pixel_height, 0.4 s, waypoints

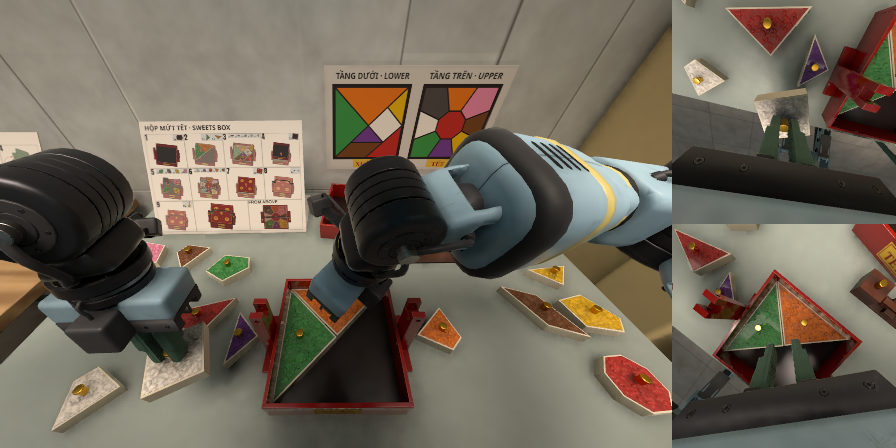R -1 317 186, -23 96 18, 62 0 79, 22. L -212 307 107, 0 99 -15, 100 0 3, 13. Base. Head 0 41. Camera 450, 0 66 75, 100 0 0

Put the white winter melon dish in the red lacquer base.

R406270162500524500503 L232308209499551500487 B500500500
